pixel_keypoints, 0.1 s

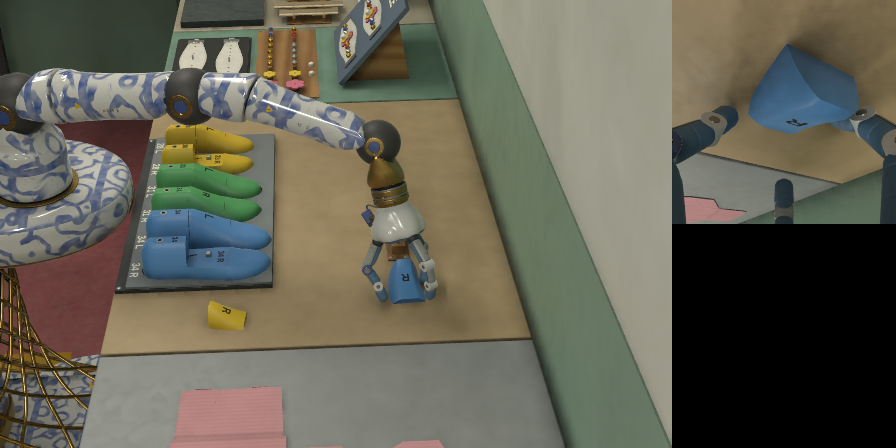R 128 105 1711, 24 94 23, 97 -23 -6, 84, tips 0 -50 147, 43 25 147, -43 25 147. Base. Camera 1078, -2 -83 -56

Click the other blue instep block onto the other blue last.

R551493500536604500598582499t500500500i500500499m500500500 B500500500
